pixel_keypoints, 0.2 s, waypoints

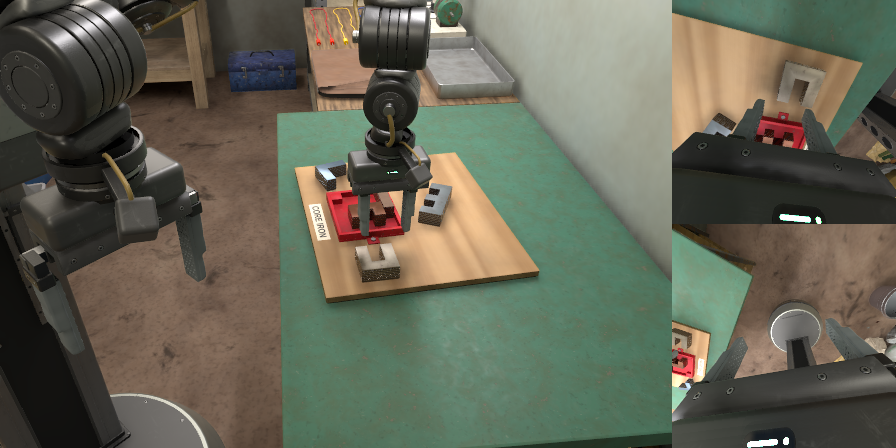R -173 65 506, 0 81 58, -68 43 -59, 110. L 75 0 893, 0 81 59, -99 10 -13, 54. Base. Camera 599, -1 -81 -58

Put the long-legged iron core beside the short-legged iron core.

R269432501 L557418485537522488568518484 B500500500
